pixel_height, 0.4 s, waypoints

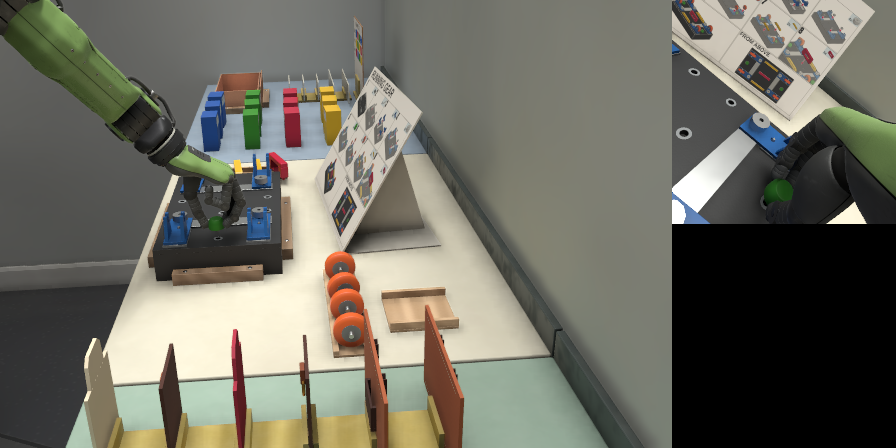R -216 473 1138, 2 100 2, 98 -2 22, 20, tips 14 29 125, 24 63 125, 6 64 126, -11 43 56. Base. Camera 566, -1 39 92, 100 3 0

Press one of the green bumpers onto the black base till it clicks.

R215220089500495500486t501512497i499496499m500493497r500500500 B500500500
